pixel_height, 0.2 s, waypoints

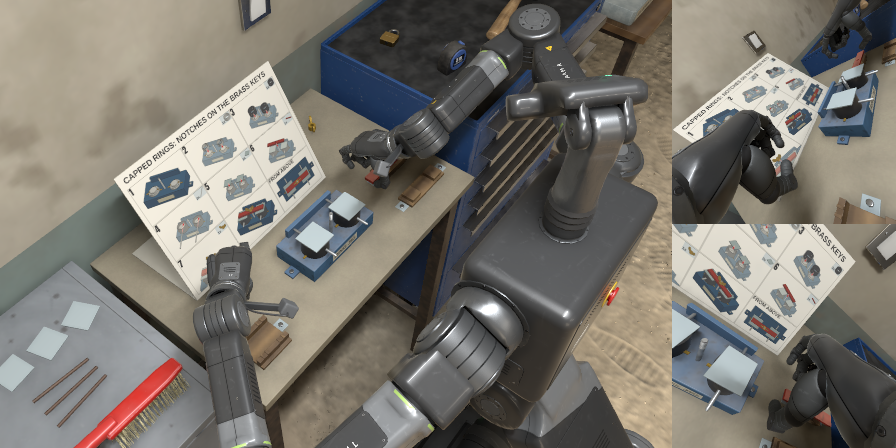R 62 1048 958, -6 100 6, -78 -9 62, 36, tips 15 11 116, 15 80 112, 6 43 75, -10 40 66, -22 39 59. L -164 1036 697, -1 91 41, 5 41 -91, 9, tips 17 -30 106, 18 -64 108, 6 -44 74, -10 -40 66, -21 -39 59. Base. Camera 1157, 0 78 62, 100 0 0

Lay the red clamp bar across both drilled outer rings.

R385159077512501512481t502514491i501490496m501500500r500500500l500500500 L244275120500501501499t500500500i500500500m500500500r500500500l500501501 B500500500
